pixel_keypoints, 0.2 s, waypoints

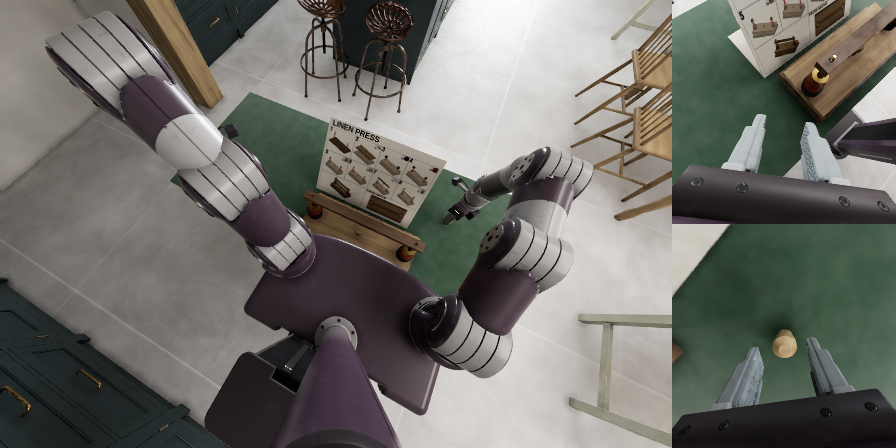R 453 -26 873, 0 37 93, 84 -50 20, 51. L -249 -160 692, 56 17 81, 22 91 -35, 42. Base. Camera 860, 0 -36 -93

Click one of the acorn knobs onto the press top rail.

R628472523605498521619485520 L381397500 B500500500
